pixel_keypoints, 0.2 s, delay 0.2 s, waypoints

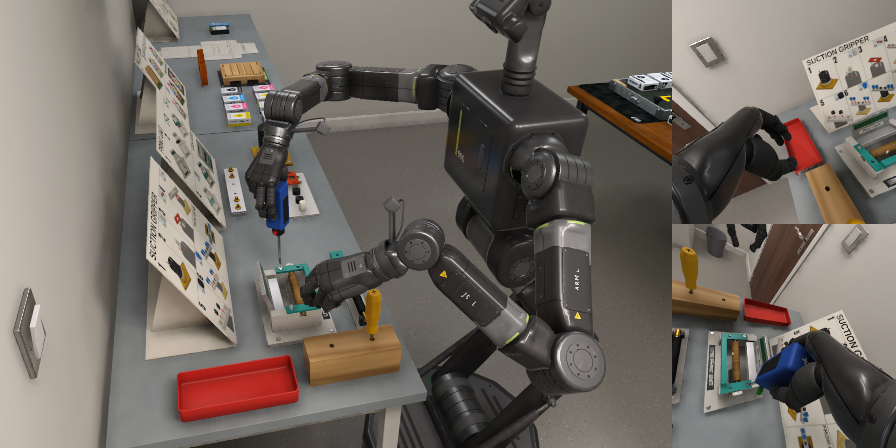R -136 -36 1367, 1 84 55, -36 52 -78, 36, tips 15 20 124, 24 71 125, 6 71 125, -10 43 56, -22 42 51. L -20 131 1108, -28 60 75, 95 5 32, 26, tips 15 -26 125, 24 -67 125, 6 -67 125, -10 -40 66, -22 -39 60. Base. Camera 964, 2 -83 -55

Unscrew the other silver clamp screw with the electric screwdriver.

R436407500443471496435485504t504539485i498479494m499481493r500499500l501499501 L508551501502606501475606500t500500500i500500500m500500501l501500500 B501500500
